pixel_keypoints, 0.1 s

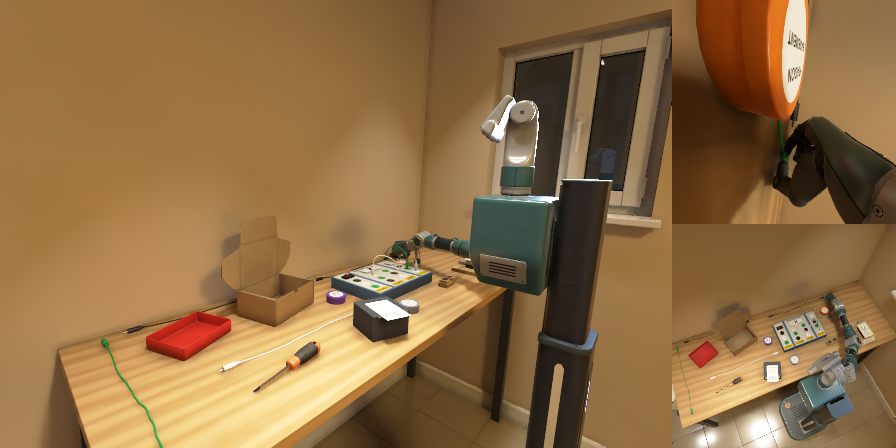R 336 179 1736, 17 49 86, -98 -4 21, 2, tips 18 34 106, 18 58 107, 6 44 70, -10 40 63, -21 39 56. Base. Camera 453, 2 -99 -16

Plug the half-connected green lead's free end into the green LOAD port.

R562528498563544499561544497t501508497i501494497m500500498r500500498l500500498 B500500500
